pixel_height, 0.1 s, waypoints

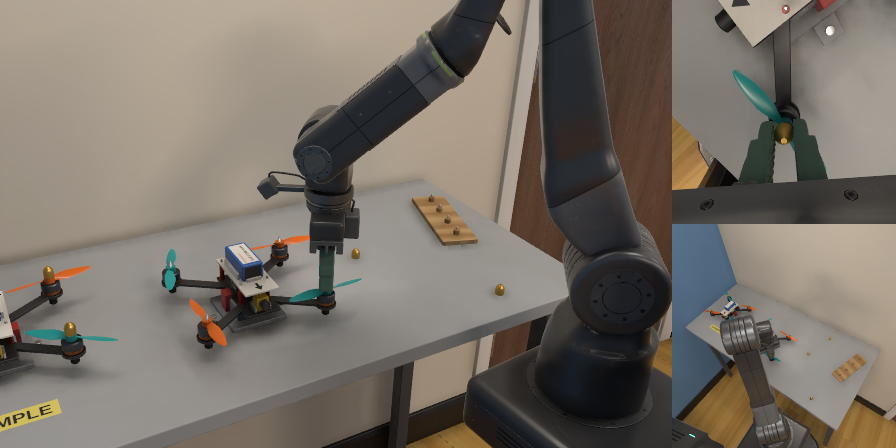R 1 549 910, 0 100 0, 3 0 100, 15. Camera 624, 1 45 89, 100 -3 0

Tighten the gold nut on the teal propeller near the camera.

R326278076500496500507
